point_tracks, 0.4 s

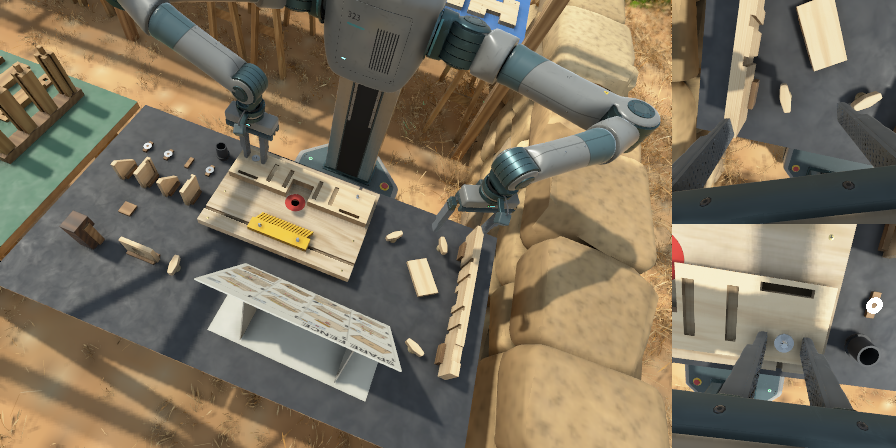R -234 -199 1061, -13 47 87, -93 -36 6, 42. L 333 9 968, -12 47 87, -99 -3 -12, 128. Base. Camera 1748, 13 -47 -87
0: (251.8, 125.7, 0.956)
1: (264.5, 158.4, 1.059)
2: (245.0, 150.9, 1.062)
10: (481.5, 202.9, 0.863)
11: (433.4, 225.4, 0.959)
12: (486.3, 227.1, 0.977)
base: (0.000, 0.000, 0.000)

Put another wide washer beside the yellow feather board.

0: (249.8, 119.6, 0.937)
1: (262.9, 153.5, 1.040)
2: (243.1, 145.9, 1.044)
10: (481.5, 202.9, 0.863)
11: (433.3, 225.4, 0.959)
12: (486.2, 227.1, 0.977)
base: (0.000, 0.000, 0.001)
